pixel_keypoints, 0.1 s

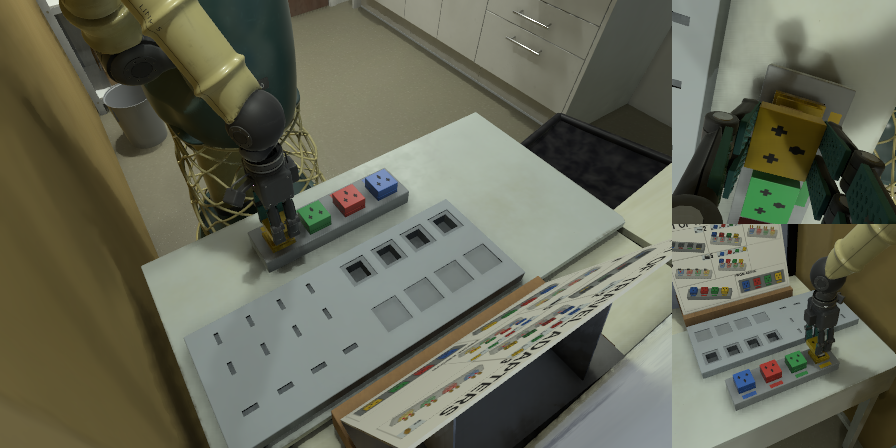R -107 -4 796, 4 63 77, -52 -65 56, 50. Camera 705, -4 -63 -77

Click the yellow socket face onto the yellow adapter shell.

R427429511445512514432483507
